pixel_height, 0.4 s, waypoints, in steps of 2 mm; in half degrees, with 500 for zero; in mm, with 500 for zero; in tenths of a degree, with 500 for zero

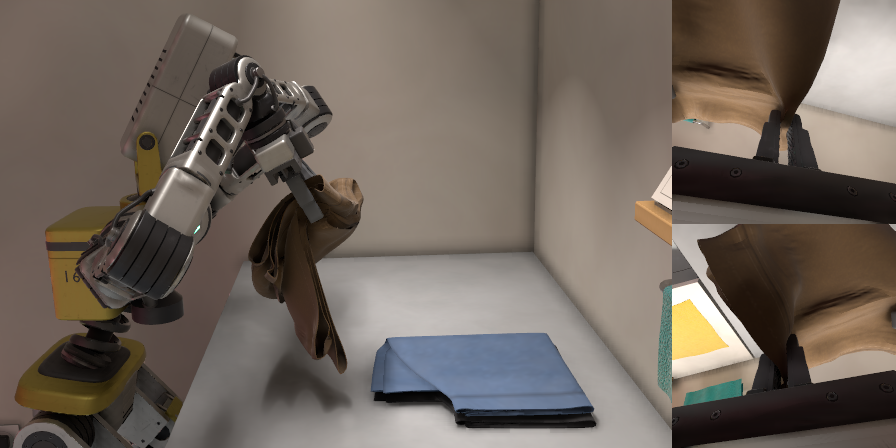R -42 270 1150, 45 89 9, -2 -9 100, 8. L -35 271 1290, 64 75 -15, 12 10 99, 10. Base. Camera 1350, -1 24 97, 100 4 0

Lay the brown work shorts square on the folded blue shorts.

R312209541500500500496 L318189540500500500495 B499500501
